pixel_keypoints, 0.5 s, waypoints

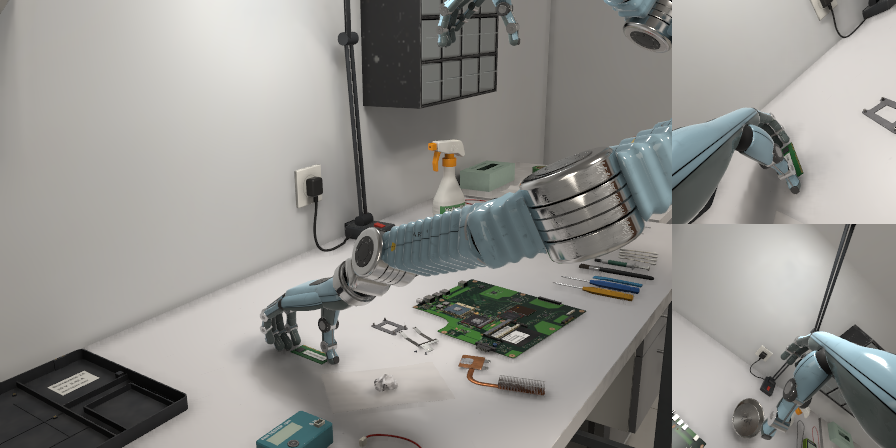R 249 -326 1195, 4 96 28, -79 -14 59, 108, tips 16 23 126, 25 155 127, 7 155 127, -11 156 122, -28 156 103. L -37 189 1055, 3 96 29, 74 17 -65, 70, tips 16 -46 128, 25 -132 127, 7 -132 127, -11 -133 122, -28 -135 106. Camera 491, -4 -96 -28

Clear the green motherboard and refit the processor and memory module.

R642126500 L472574501494694503457672498t500494500i500505500m500504501r500509500l500508500
